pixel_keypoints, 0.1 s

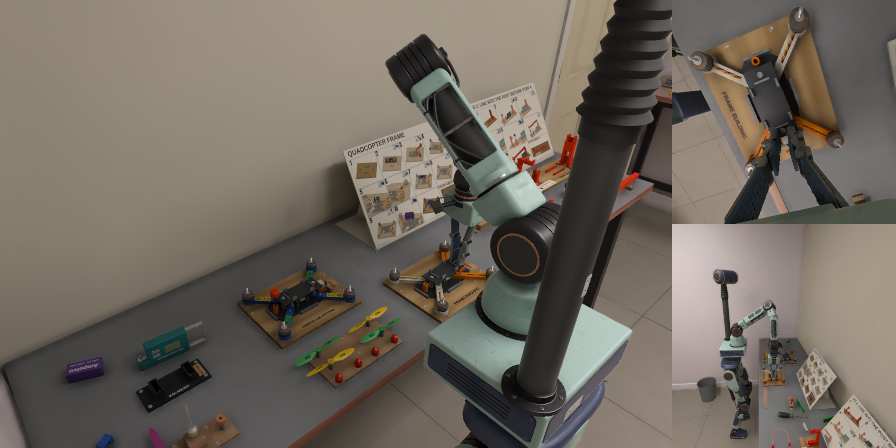R 322 85 1312, 1 85 53, -57 -43 70, 13. Base. Camera 833, -1 -85 -53

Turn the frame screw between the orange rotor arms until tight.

R625487502624548507615543497 B500500500
